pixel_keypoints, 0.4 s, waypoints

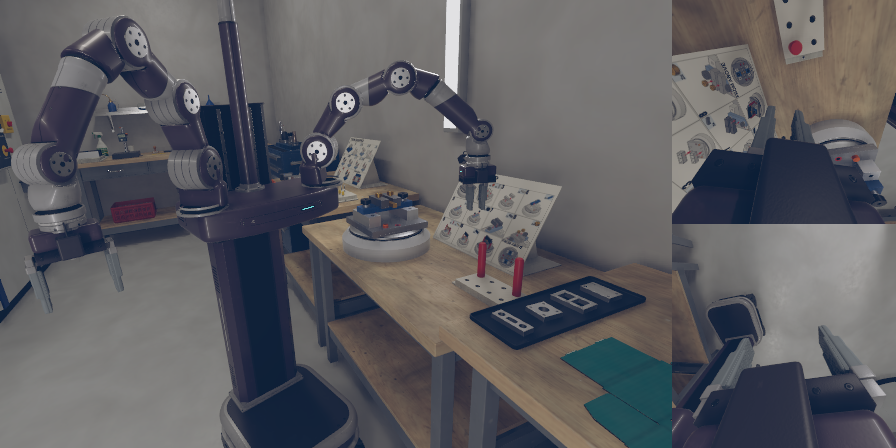R -436 120 648, 6 95 30, -78 24 -57, 94. L 427 -57 1142, 6 95 30, -100 6 3, 26. Base. Camera 537, -6 -95 -30

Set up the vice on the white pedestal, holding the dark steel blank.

R230504500286586500209619500 L639413500 B521508388
